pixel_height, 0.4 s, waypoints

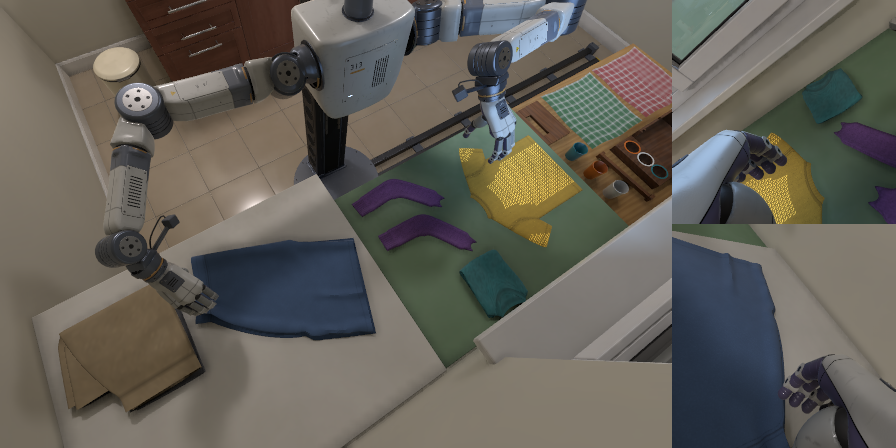R -319 814 140, 2 100 -1, 82 -2 -57, 57, tips 15 11 124, 21 83 126, 4 83 125, -12 83 122, -28 85 109. L 411 702 513, 0 100 0, -61 0 80, 83, tips 15 2 125, 21 -96 125, 4 -96 125, -13 -96 122, -28 -97 106. Base. Camera 914, 3 93 37, 100 -3 0

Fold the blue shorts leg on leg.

R202286068499443500499t500500500i500500500m500500500r500500500l500501500 L479145212500500500501t500500500i500500500m500500500r500500500l500500500 B500500500
